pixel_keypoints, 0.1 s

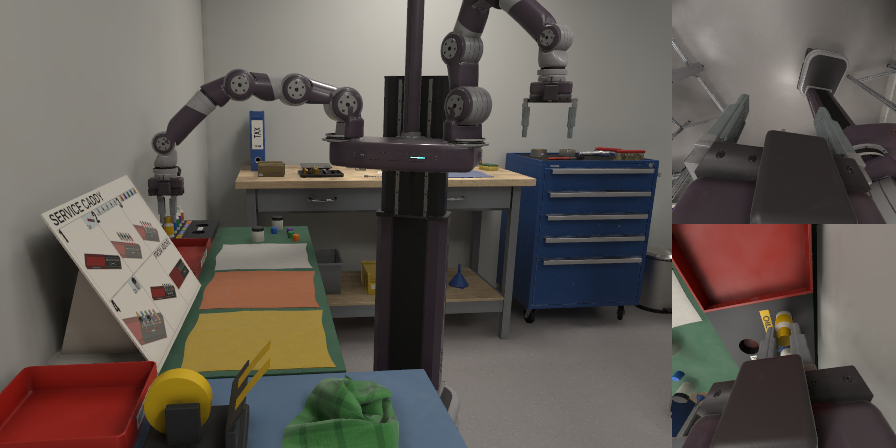R -498 -16 1608, -1 97 22, -99 2 -12, 20. L 526 -227 1348, 0 97 22, -93 -8 35, 94. Base. Camera 431, 1 -97 -22

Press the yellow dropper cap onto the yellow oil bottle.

R330431500336490499330491501 L713289500 B500500500
